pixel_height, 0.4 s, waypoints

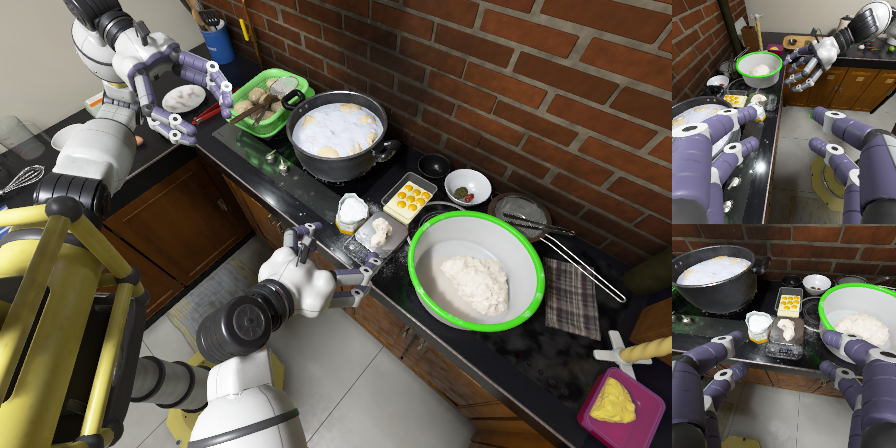R -40 679 339, 44 60 67, 84 1 -55, 129, tips 29 -78 235, 29 77 235, -29 77 234, -29 -78 235. L -349 494 621, 65 57 -51, -62 0 -79, 90, tips 30 58 234, 29 -57 234, -29 -58 234, -29 58 234. Camera 892, -6 85 53, 100 7 0

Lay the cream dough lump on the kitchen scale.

R328259236495503503501t500499500i500500500m500500500r500500500 L206118397500500500501t500500500i500499500m500500500r500500500
